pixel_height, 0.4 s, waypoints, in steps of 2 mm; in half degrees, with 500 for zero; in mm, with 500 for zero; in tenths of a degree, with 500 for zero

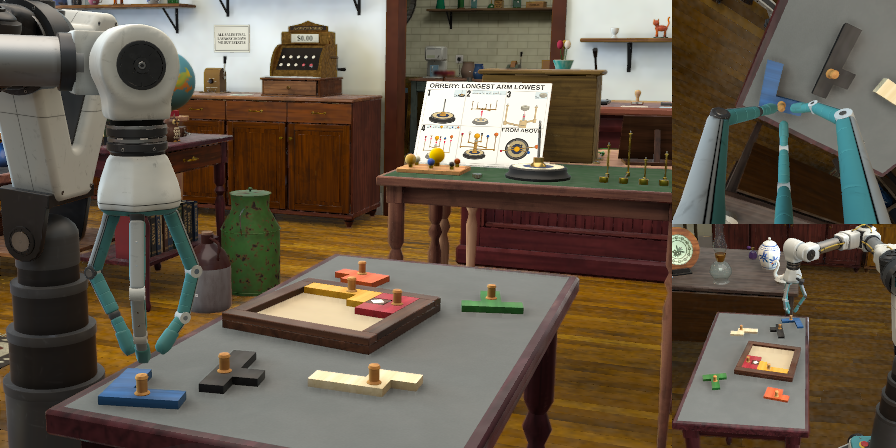R -198 305 908, 0 100 0, 92 0 -39, 24, tips 0 -18 200, 16 9 199, -16 9 199. Base. Camera 1166, 0 19 98, 100 0 0

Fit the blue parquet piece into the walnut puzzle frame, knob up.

R143375415t500501500i500500501m500500500 B500500500
